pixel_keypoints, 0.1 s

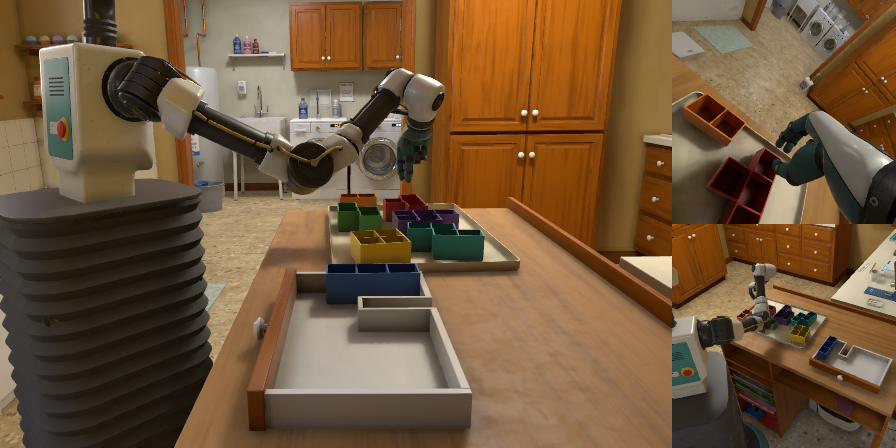R 175 -119 1311, 2 97 25, -8 -25 97, 17, tips 15 31 124, 23 63 125, 6 62 125, -10 40 66, -22 39 59. Base. Camera 314, -1 -97 -25

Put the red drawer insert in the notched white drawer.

R571357496572433496569429496t500499500i500500500m500500500r500500500l500500500 B500500500
